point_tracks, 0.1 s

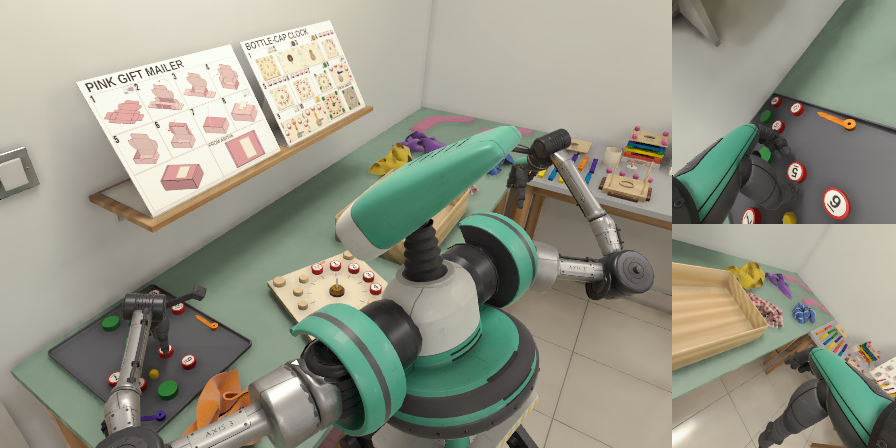R 498 -84 1259, -3 84 54, 11 -54 84, 96, tips 15 -12 123, 21 106 124, 4 106 125, -13 107 122, -28 104 102. L -389 261 1018, 1 83 55, 51 47 -72, 37, tips 15 -20 124, 24 -73 126, 7 -72 125, -10 -41 66, -21 -39 60. Base. Camera 824, 1 -84 -55
0: (525.7, 152.9, 1.193)
1: (519.5, 203.3, 1.210)
2: (510.3, 183.1, 1.307)
3: (0.015, -0.012, 0.123)
4: (0.021, 0.106, 0.124)
5: (0.004, 0.106, 0.125)
6: (-0.013, 0.107, 0.122)
7: (-0.028, 0.104, 0.102)
10: (149.1, 299.7, 0.952)
11: (164.6, 347.9, 0.998)
12: (158.6, 331.1, 1.039)
13: (0.015, -0.020, 0.124)
14: (0.024, -0.073, 0.126)
15: (0.007, -0.072, 0.125)
16: (-0.010, -0.041, 0.066)
17: (-0.021, -0.039, 0.060)
base: (0.000, 0.000, 0.000)

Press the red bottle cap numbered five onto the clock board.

0: (525.7, 152.9, 1.193)
1: (519.4, 203.3, 1.210)
2: (510.3, 183.1, 1.307)
10: (149.3, 299.8, 0.952)
11: (164.7, 347.9, 0.998)
12: (158.7, 331.2, 1.039)
15: (0.006, -0.072, 0.125)
